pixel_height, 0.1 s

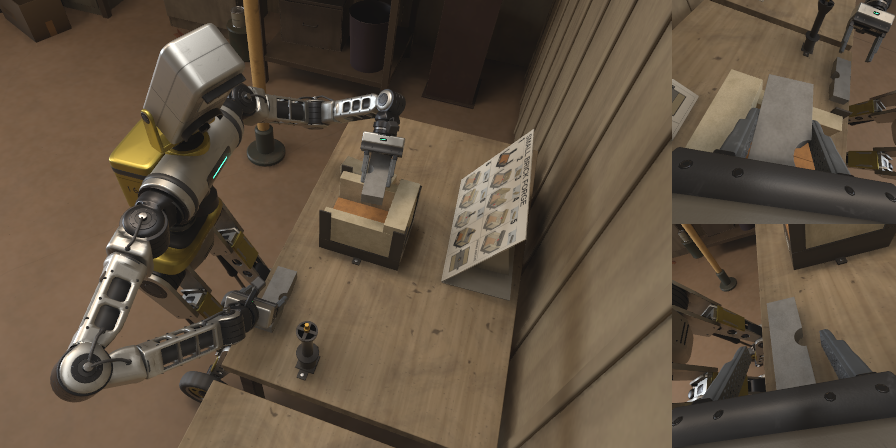R -140 1086 644, 26 62 74, 95 0 -33, 83. L 137 955 924, -17 65 -74, -98 0 22, 57. Base. Camera 1193, 3 78 63, 100 -3 0

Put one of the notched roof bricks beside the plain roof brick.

R265295106 L373189223500511500490 B500500500
